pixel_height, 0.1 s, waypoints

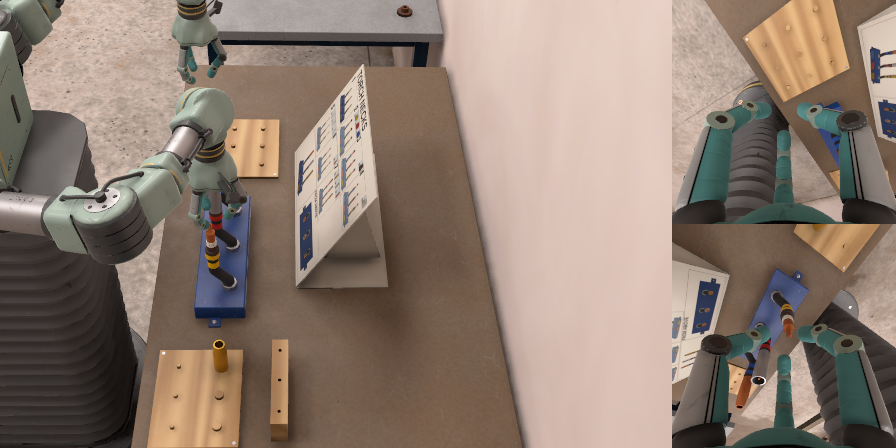R -188 1128 1107, -1 100 0, -100 -1 -3, 36, tips 0 -26 147, 23 13 147, -22 13 146. L -263 1130 1541, 0 100 0, 100 0 4, 35, tips 0 26 146, 22 -13 146, -22 -13 146. Base. Camera 1375, 2 72 69, 100 -3 0

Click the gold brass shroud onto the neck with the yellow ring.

R212241235500501501499t500500500i500500499m500500500 L198071245499500500499t500499500i500501499m500501500 B500501500
